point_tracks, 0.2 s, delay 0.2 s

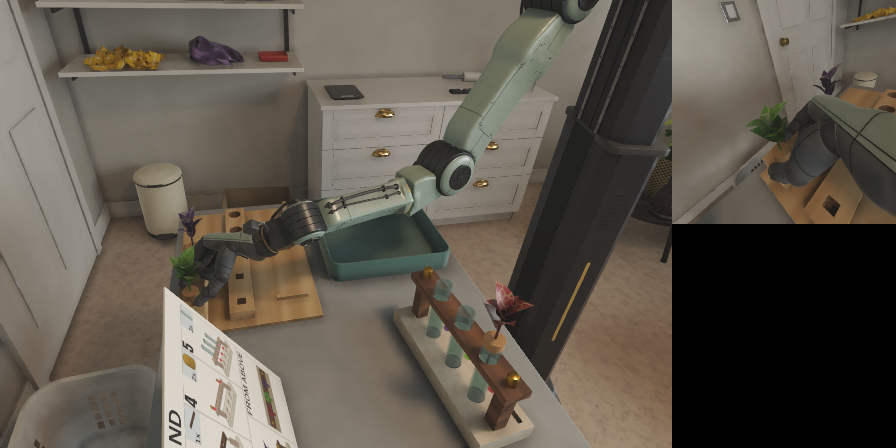R -283 128 846, -56 83 -5, -69 -43 59, 29, tips 20 23 149, 19 90 150, 8 52 89, -13 49 80. Base. Camera 671, 3 -83 -56
0: (227.0, 237.4, 0.852)
1: (198.5, 293.9, 0.832)
2: (186.4, 281.1, 0.860)
3: (0.020, 0.023, 0.149)
4: (0.019, 0.090, 0.150)
5: (0.008, 0.052, 0.089)
6: (-0.013, 0.049, 0.080)
base: (0.000, 0.000, 0.000)

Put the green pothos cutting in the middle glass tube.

0: (227.0, 237.5, 0.853)
1: (195.6, 290.9, 0.838)
2: (189.1, 284.1, 0.854)
3: (0.020, 0.029, 0.149)
4: (0.021, 0.081, 0.150)
5: (0.008, 0.052, 0.090)
